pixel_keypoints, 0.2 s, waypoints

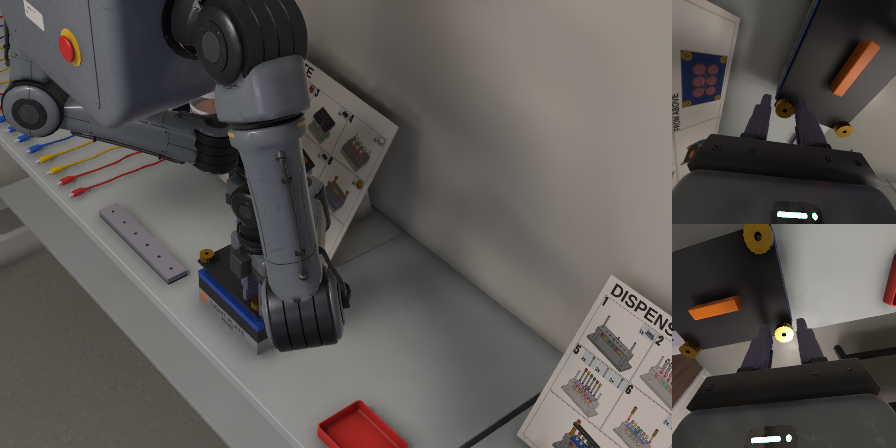R -124 122 1813, -4 76 65, 60 54 -59, 36. L -141 7 1949, -4 77 64, -60 49 -63, 36. Base. Camera 1381, 4 -76 -64

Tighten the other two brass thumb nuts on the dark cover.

R423527500414596500432625500 L417424500407518500428494500 B500500500
